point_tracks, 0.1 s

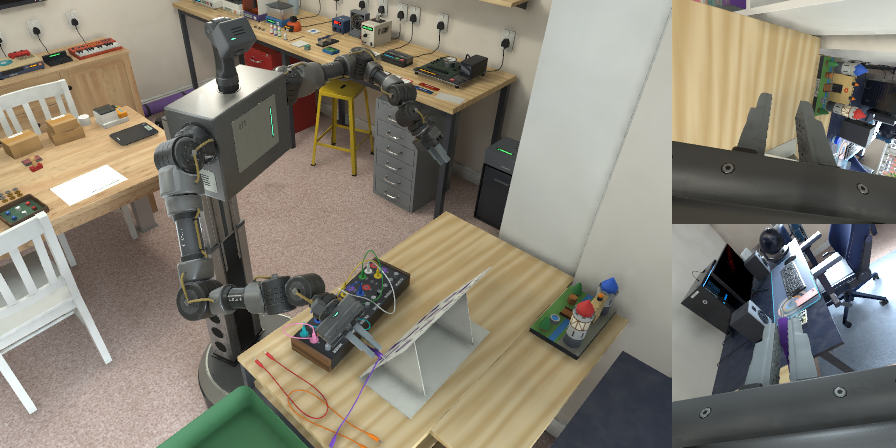R 81 273 1134, 73 58 -37, -67 70 -23, 10. L 391 -233 1886, 64 75 17, 41 -15 -90, 24. Base. Camera 2115, -2 -79 -62
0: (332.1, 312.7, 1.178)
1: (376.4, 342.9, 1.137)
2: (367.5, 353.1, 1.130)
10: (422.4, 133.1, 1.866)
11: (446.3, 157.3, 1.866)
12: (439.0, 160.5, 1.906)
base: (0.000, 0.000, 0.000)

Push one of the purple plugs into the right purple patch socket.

0: (332.1, 312.7, 1.178)
1: (375.0, 344.5, 1.136)
2: (369.0, 351.4, 1.131)
